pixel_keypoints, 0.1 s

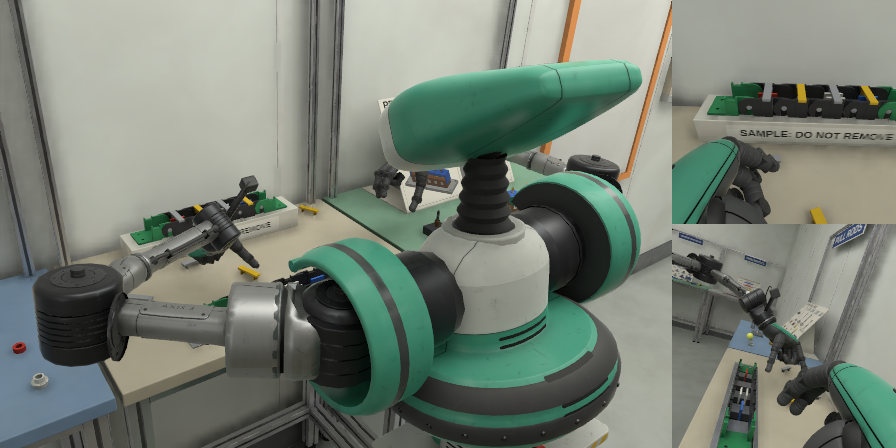R 133 -54 1299, -32 94 -11, -83 -33 -46, 69, tips 15 5 125, 23 89 125, 6 89 126, -10 40 66, -22 39 59. L -207 59 1204, 33 50 80, 80 30 -52, 71, tips 15 12 123, 16 -106 124, 6 -44 79, -10 -40 66, -21 -39 60. Base. Camera 1562, 4 -89 -45

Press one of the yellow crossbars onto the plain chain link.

R577384500t500500500i500500500m500499500r500500500l500500500 Lt500500500i500500500m501500495r500500500l500500499 B500500500
